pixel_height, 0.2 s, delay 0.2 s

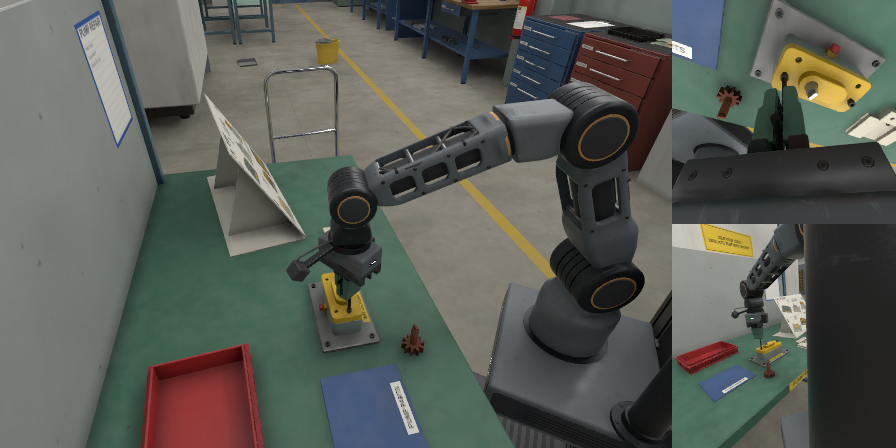R 19 507 508, -1 100 0, -73 -1 68, 4. Base. Camera 633, 0 59 81, 100 1 0

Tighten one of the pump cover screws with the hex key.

R347286124498605500496 B500500500
